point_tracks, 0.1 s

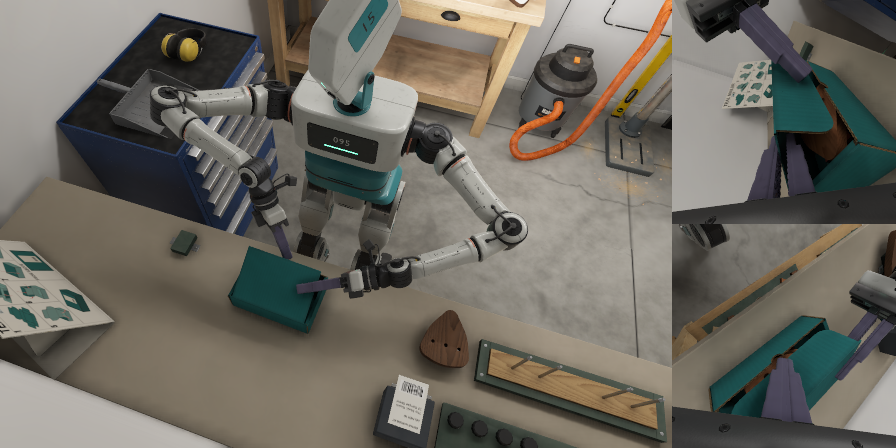R -137 85 1161, 24 82 52, 44 38 -81, 0. L -89 171 1109, -97 18 15, 16 6 99, 8. Base. Camera 1151, 3 -52 -85
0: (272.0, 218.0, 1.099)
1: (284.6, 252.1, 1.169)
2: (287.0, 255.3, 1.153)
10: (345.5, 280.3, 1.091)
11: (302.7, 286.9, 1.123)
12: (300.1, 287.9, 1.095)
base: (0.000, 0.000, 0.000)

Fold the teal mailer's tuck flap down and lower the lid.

0: (273.2, 220.0, 1.112)
1: (285.5, 253.6, 1.182)
2: (288.0, 256.8, 1.166)
10: (346.1, 280.2, 1.110)
11: (302.8, 286.4, 1.132)
12: (301.3, 286.3, 1.112)
